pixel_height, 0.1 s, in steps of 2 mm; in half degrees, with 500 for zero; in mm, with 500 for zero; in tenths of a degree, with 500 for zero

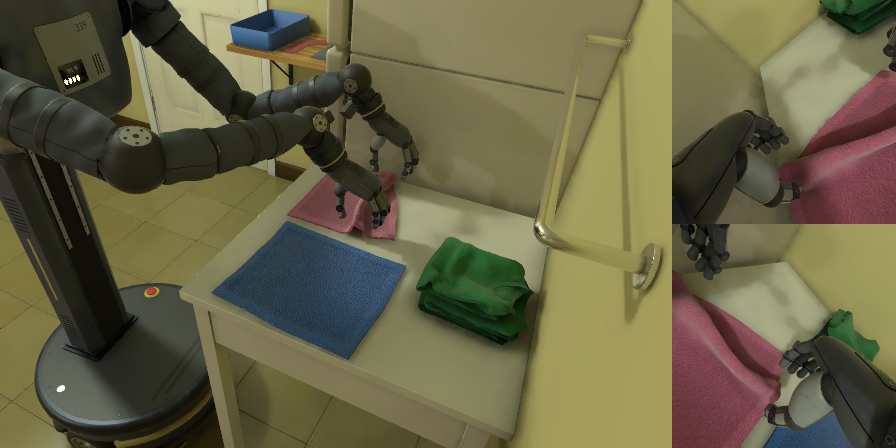R 69 573 773, 0 100 0, 99 0 -14, 52, tips 15 14 124, 21 80 125, 4 80 125, -12 80 121, -27 82 109. L 149 570 950, 0 100 0, -94 0 34, 52, tips 15 -13 124, 21 -80 126, 4 -81 126, -13 -81 121, -28 -83 109. Base. Camera 1422, 2 61 79, 100 -4 0

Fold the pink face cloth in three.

R358213425500498500501t500500500i500500500m500499500r500499500l500500500 L385168426500500500500t500500500i500500500m500500500r500500500l500500500
